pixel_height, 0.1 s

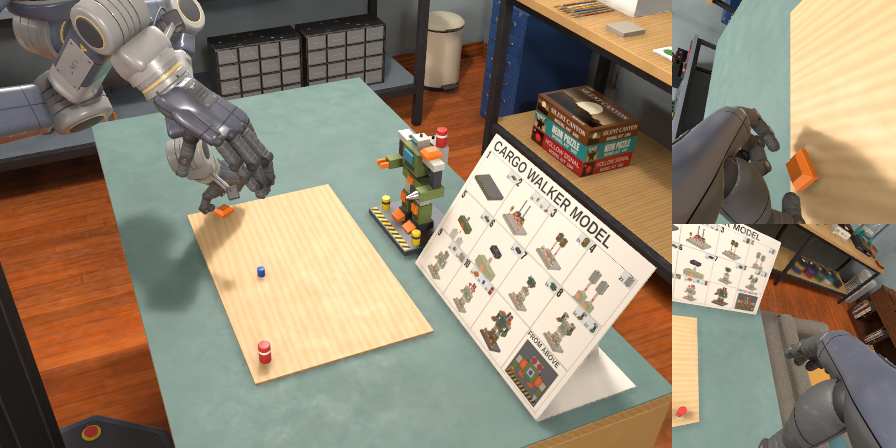R -150 503 809, 0 100 0, 97 0 -25, 96, tips 15 -12 123, 21 106 124, 4 106 125, -13 107 122, -28 104 102. L -256 887 1303, -27 94 21, -62 0 -79, 29, tips 16 -16 107, 16 -77 108, 6 -44 74, -10 -40 66, -22 -39 60. Base. Camera 914, 0 59 81, 100 1 0

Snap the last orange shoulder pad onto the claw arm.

L221209012500500500499t500500499i500500499m500501500r500500500l501500500 B500500500
